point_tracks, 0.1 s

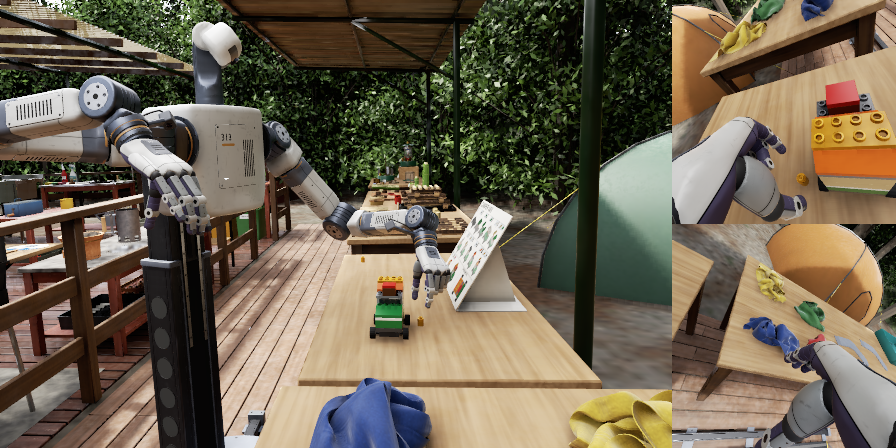R -255 0 812, 4 99 15, 88 4 -47, 96, tips 15 -12 123, 21 106 124, 4 106 125, -13 107 122, -28 104 102. L 222 193 1319, -16 98 8, -30 -13 94, 39, tips 15 -8 125, 15 -81 126, 6 -44 74, -10 -40 66, -22 -39 59. Base. Camera 468, -4 -99 -15
0: (168.1, 146.6, 0.794)
1: (148.8, 221.6, 0.840)
2: (202.4, 224.3, 0.785)
3: (0.015, -0.012, 0.123)
4: (0.021, 0.106, 0.124)
5: (0.004, 0.106, 0.125)
6: (-0.013, 0.107, 0.122)
7: (-0.028, 0.104, 0.102)
10: (429.4, 252.4, 1.309)
11: (415.9, 295.0, 1.347)
12: (426.5, 301.1, 1.291)
13: (0.015, -0.008, 0.125)
14: (0.015, -0.081, 0.126)
15: (0.006, -0.044, 0.074)
16: (-0.010, -0.040, 0.066)
17: (-0.022, -0.039, 0.059)
base: (0.000, 0.000, 0.000)

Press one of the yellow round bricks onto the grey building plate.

10: (428.2, 259.5, 1.312)
11: (416.0, 302.5, 1.343)
12: (424.0, 307.4, 1.301)
13: (0.015, -0.019, 0.125)
14: (0.015, -0.073, 0.125)
16: (-0.010, -0.040, 0.065)
17: (-0.021, -0.039, 0.059)
